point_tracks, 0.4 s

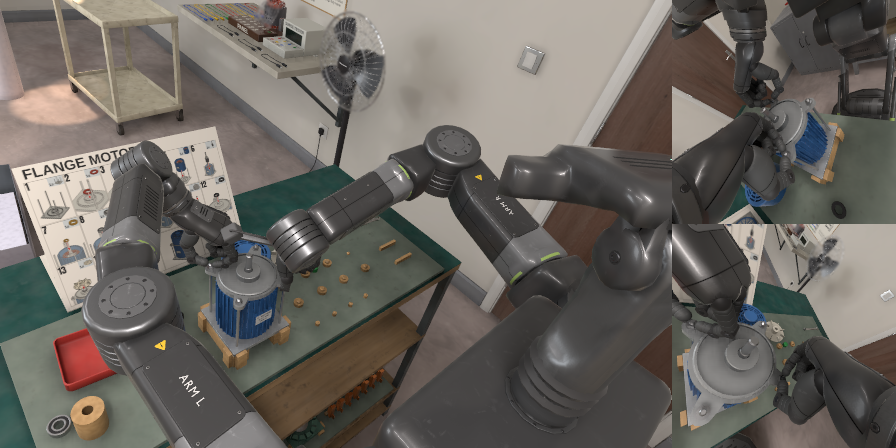R -92 106 841, -17 77 62, 9 -62 78, 1, tips 17 34 106, 19 55 108, 7 43 74, -10 40 66, -21 39 59. L -232 80 836, -12 77 62, -99 -10 -7, 2, tips 17 -33 106, 19 -56 108, 6 -44 74, -10 -40 66, -21 -39 60. Base. Camera 1664, 17 -76 -62
0: (293.1, 231.3, 0.766)
1: (285.3, 283.1, 0.833)
2: (287.2, 275.3, 0.849)
3: (0.017, 0.034, 0.106)
4: (0.019, 0.055, 0.108)
5: (0.007, 0.043, 0.074)
6: (-0.010, 0.040, 0.066)
7: (-0.021, 0.039, 0.059)
10: (207.4, 215.8, 0.761)
11: (205.6, 265.2, 0.835)
12: (217.2, 266.2, 0.836)
13: (0.017, -0.033, 0.106)
14: (0.019, -0.056, 0.108)
15: (0.006, -0.044, 0.074)
16: (-0.010, -0.040, 0.066)
17: (-0.021, -0.039, 0.060)
base: (0.000, 0.000, 0.000)

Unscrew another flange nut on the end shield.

0: (293.3, 231.7, 0.766)
1: (286.3, 283.1, 0.834)
2: (285.6, 275.0, 0.849)
3: (0.018, 0.038, 0.104)
4: (0.020, 0.052, 0.106)
5: (0.007, 0.044, 0.070)
6: (-0.010, 0.041, 0.062)
7: (-0.021, 0.039, 0.056)
10: (206.8, 216.6, 0.760)
11: (205.5, 266.2, 0.834)
12: (216.5, 265.3, 0.839)
13: (0.018, -0.042, 0.103)
14: (0.020, -0.049, 0.104)
15: (0.006, -0.044, 0.069)
16: (-0.010, -0.040, 0.061)
17: (-0.020, -0.039, 0.055)
